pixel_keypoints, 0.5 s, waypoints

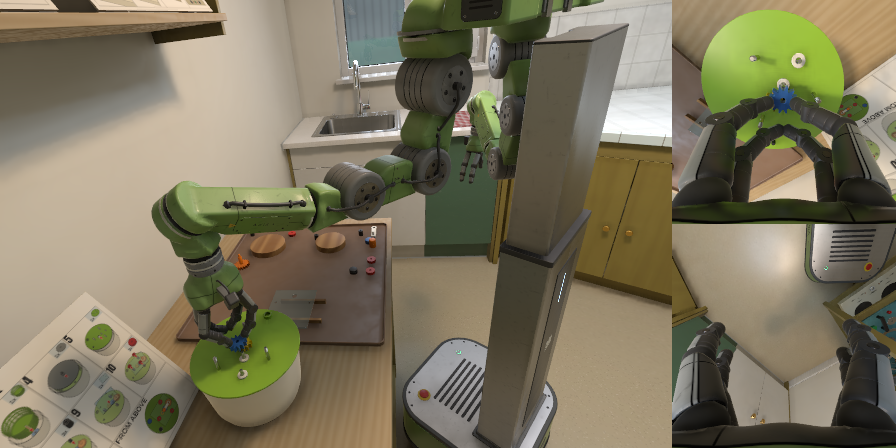R 535 -197 1364, 12 86 49, -71 42 -57, 126, tips 18 -74 147, 18 74 147, -18 74 147, -18 -74 147. L -196 199 664, 11 86 49, -77 39 -50, 17, tips 18 13 147, 18 -19 147, -18 -6 146, -18 6 146. Base. Camera 647, -12 -86 -49

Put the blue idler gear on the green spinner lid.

R640376500i500500500m500500500r500500500 L378588492391668497402658487t500490496i500515495m500512495r500488495 B500500500
